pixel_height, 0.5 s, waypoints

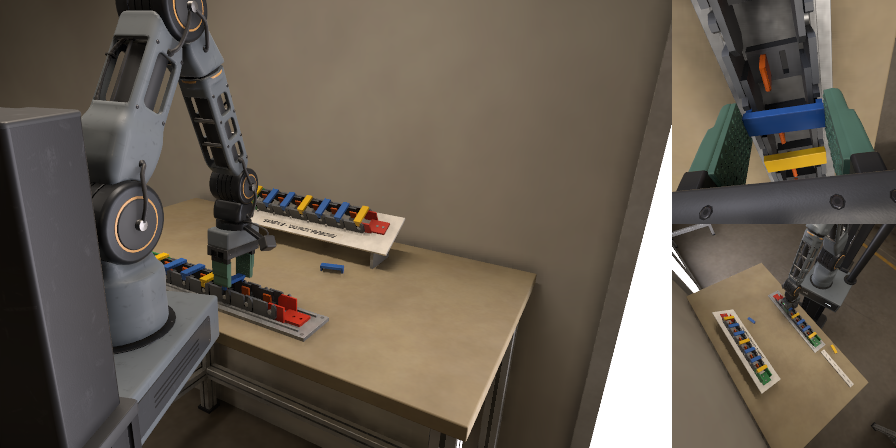R -195 426 900, -3 100 -6, -50 -6 -86, 55. Base. Camera 489, 1 33 95, 100 -3 0

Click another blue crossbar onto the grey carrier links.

R232278053506500496490 B500500500
